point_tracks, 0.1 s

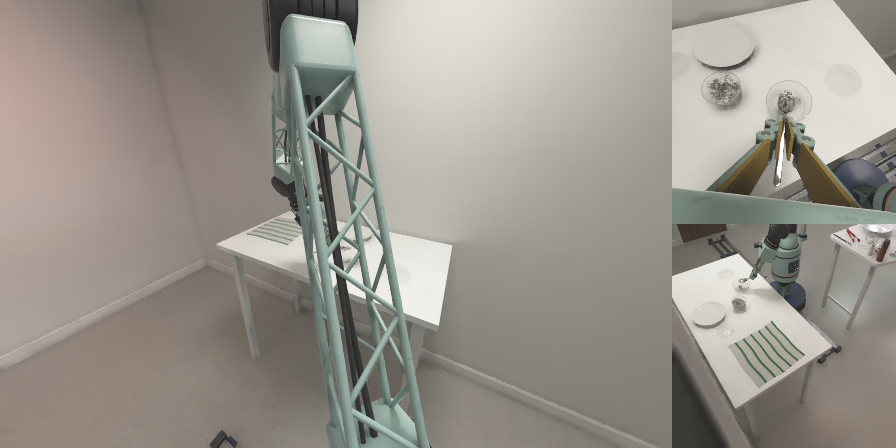R -16 90 949, 43 70 57, 50 34 -79, 6. Base. Camera 1474, 0 -92 -39
0: (317.9, 224.5, 0.880)
1: (329.9, 242.9, 0.959)
2: (332.8, 245.5, 0.939)
base: (0.000, 0.000, 0.000)

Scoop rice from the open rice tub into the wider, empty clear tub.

0: (317.7, 224.4, 0.881)
1: (330.1, 243.1, 0.957)
2: (332.4, 245.0, 0.942)
